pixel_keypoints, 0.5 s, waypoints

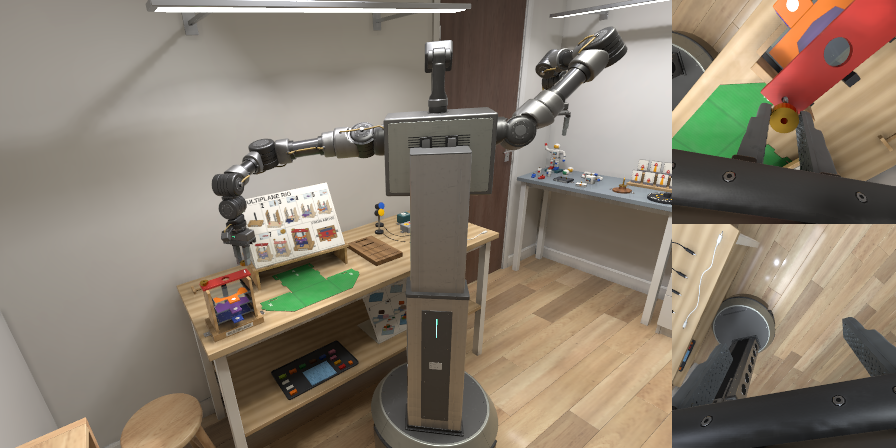R 890 -380 1577, 8 92 37, 98 0 -21, 110. L -334 134 1358, 8 93 37, -90 -9 42, 26. Base. Camera 840, -8 -92 -37

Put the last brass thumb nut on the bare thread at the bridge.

R713319500 L401513502405559498409559506 B500500500
